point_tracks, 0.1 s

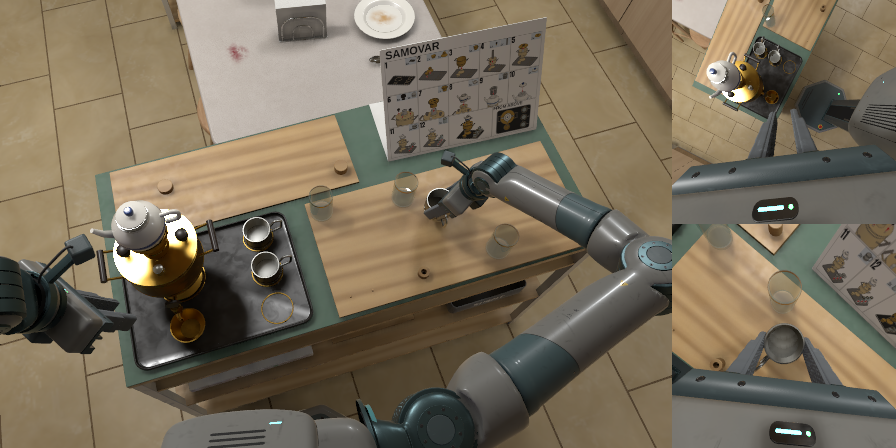R 249 -50 1350, -25 18 95, 67 -68 30, 66. L -318 132 817, 15 23 96, 79 56 -26, 26. Base. Camera 1294, 0 -41 -91
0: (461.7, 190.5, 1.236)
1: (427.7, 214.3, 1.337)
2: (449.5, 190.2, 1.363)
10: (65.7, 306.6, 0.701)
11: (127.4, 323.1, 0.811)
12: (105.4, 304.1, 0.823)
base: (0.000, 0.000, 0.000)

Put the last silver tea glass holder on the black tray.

0: (440.2, 199.5, 1.223)
1: (409.7, 226.4, 1.321)
2: (423.7, 201.1, 1.348)
10: (65.6, 306.6, 0.702)
11: (127.3, 323.1, 0.811)
12: (105.3, 304.1, 0.823)
